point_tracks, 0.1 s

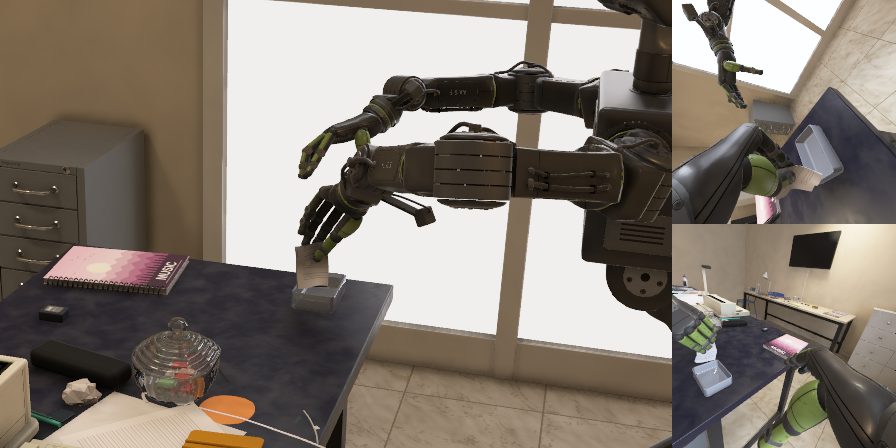R 5 -81 2001, -16 96 -22, -93 -22 -29, 96, tips 15 -12 123, 21 106 124, 4 106 125, -13 107 122, -28 104 102. L -23 43 1778, -54 77 35, -9 35 -93, 0, tips 15 -36 125, 20 -50 125, 5 -49 126, -13 -47 122, -28 -49 109. Camera 756, 4 -94 -35
0: (348.1, 114.3, 2.027)
1: (367.6, 185.0, 2.017)
2: (307.1, 170.0, 1.984)
3: (0.015, -0.012, 0.123)
4: (0.021, 0.106, 0.124)
5: (0.004, 0.106, 0.125)
6: (-0.013, 0.107, 0.122)
7: (-0.028, 0.104, 0.102)
10: (361.7, 191.3, 1.737)
11: (319.7, 252.5, 1.769)
12: (321.0, 247.8, 1.788)
13: (0.015, -0.036, 0.125)
14: (0.020, -0.050, 0.125)
15: (0.005, -0.049, 0.126)
16: (-0.013, -0.047, 0.122)
17: (-0.028, -0.049, 0.109)

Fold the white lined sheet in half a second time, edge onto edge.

0: (348.1, 114.4, 2.027)
1: (367.6, 185.1, 2.017)
2: (307.1, 170.1, 1.984)
10: (362.4, 189.0, 1.757)
11: (323.0, 251.1, 1.788)
12: (325.1, 247.1, 1.807)
13: (0.017, -0.057, 0.117)
14: (0.020, -0.038, 0.120)
15: (0.004, -0.043, 0.123)
16: (-0.012, -0.047, 0.121)
